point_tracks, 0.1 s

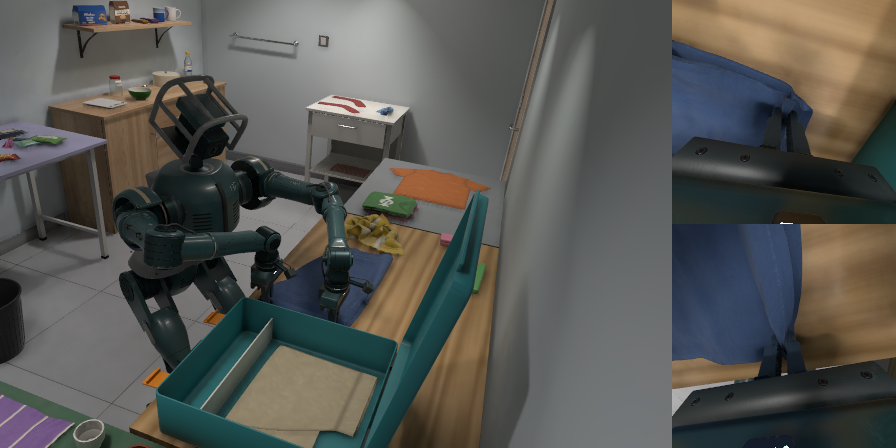R -200 223 1425, -6 87 49, -36 44 -82, 8. L -8 273 1362, -7 87 48, -35 43 -83, 9. Base. Camera 1646, 9 -89 -45
0: (266.2, 265.2, 1.367)
1: (268.8, 296.4, 1.437)
2: (264.2, 302.0, 1.414)
10: (335.4, 286.0, 1.304)
11: (330.4, 323.9, 1.350)
12: (334.1, 317.7, 1.374)
base: (0.000, 0.000, 0.000)

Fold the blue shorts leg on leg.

0: (266.4, 266.4, 1.369)
1: (268.7, 297.5, 1.439)
2: (264.4, 302.8, 1.417)
10: (335.7, 287.4, 1.308)
11: (330.8, 324.8, 1.355)
12: (334.3, 319.0, 1.377)
